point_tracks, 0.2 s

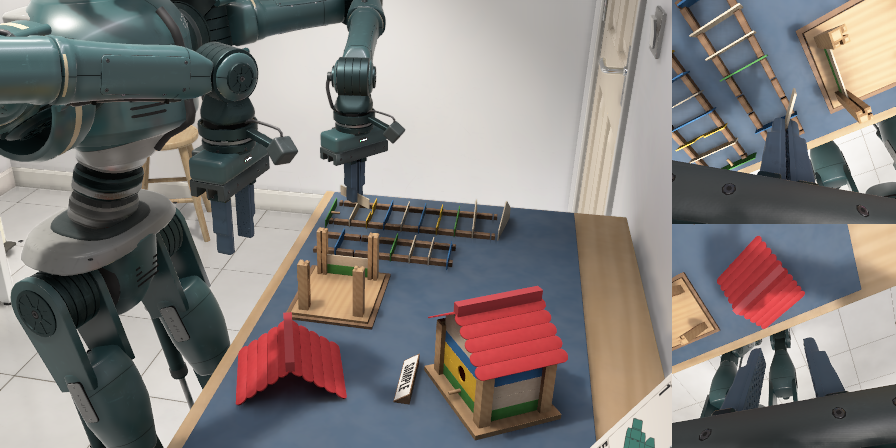R -126 15 959, 1 90 44, -39 41 -82, 40. L 33 -53 1330, 2 89 45, -80 28 -53, 1. Base. Camera 1513, -1 -90 -44
0: (228.3, 144.7, 0.907)
1: (246.5, 225.0, 0.984)
2: (222.6, 244.8, 0.935)
10: (353.3, 127.5, 1.277)
11: (348.9, 194.4, 1.325)
12: (358.3, 191.3, 1.336)
base: (0.000, 0.000, 0.000)

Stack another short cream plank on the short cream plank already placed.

0: (228.4, 144.7, 0.907)
1: (246.7, 225.0, 0.984)
2: (222.8, 244.9, 0.935)
10: (351.2, 130.7, 1.259)
11: (347.6, 198.8, 1.305)
12: (355.5, 195.3, 1.318)
